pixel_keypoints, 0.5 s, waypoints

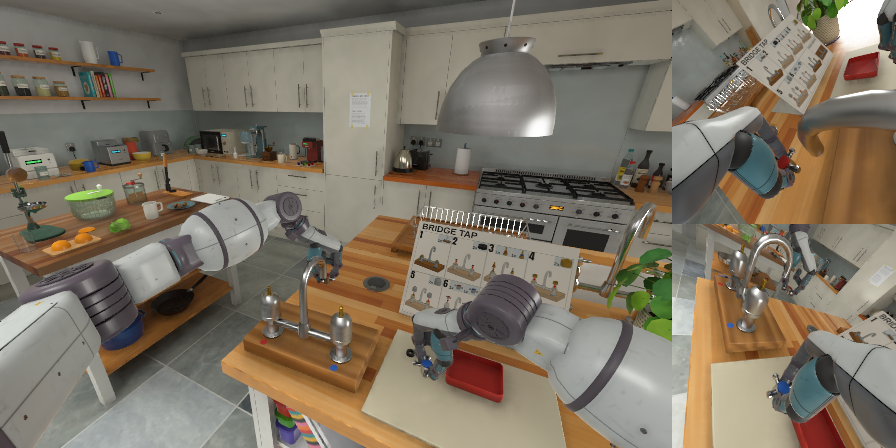R 198 299 637, 0 93 38, -36 -35 86, 7, tips 23 37 153, 24 73 155, 9 56 78. L -30 156 894, 0 93 37, -93 13 -34, 5, tips 22 -39 153, 25 -75 155, 9 -56 78. Base. Head 23 22. Camera 619, 0 -93 -38

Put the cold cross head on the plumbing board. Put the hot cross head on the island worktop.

R594676541590743543585732533t504536486i507466484m500500499 L489570545486620545491617542t506466486i505532485m500500500 B500500500 E499500
